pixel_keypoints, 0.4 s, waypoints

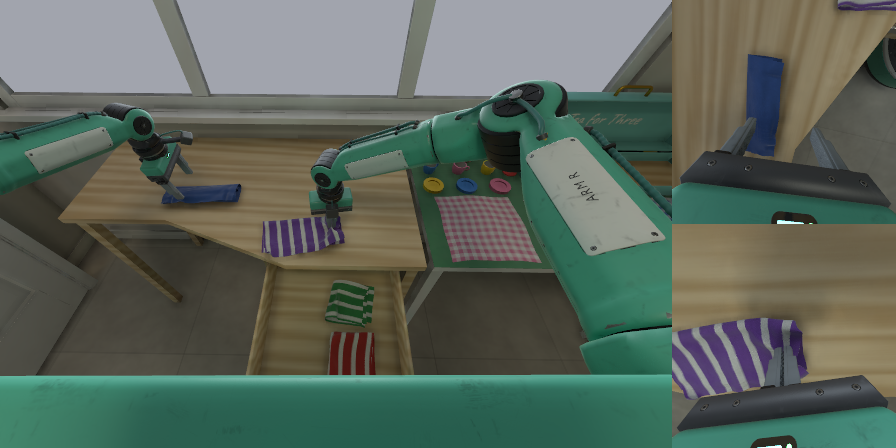R -13 -3 793, 1 60 80, 99 -11 7, 2. L -435 -118 765, 8 50 86, 0 87 -50, 80. Base. Head 0 52. Camera 1401, 0 -61 -79

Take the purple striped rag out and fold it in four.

R495461518491502516501501516 L320391500
